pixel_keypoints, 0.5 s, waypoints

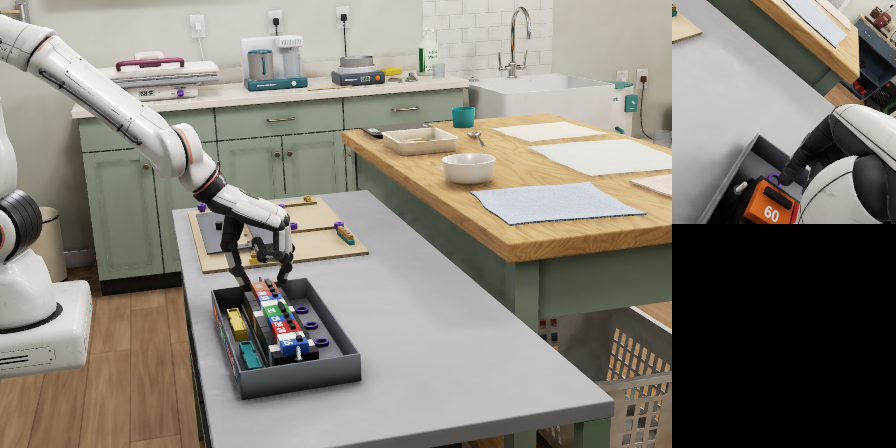R -136 98 1589, 7 96 27, 96 -14 23, 29, tips 21 32 176, 21 102 178, 9 63 103, -14 57 93, -30 56 84. Base. Camera 605, -5 -96 -27

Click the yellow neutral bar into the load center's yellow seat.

R419461494411558494440551495t500500500i500499500m500499502r501500499l500499501 B500500500
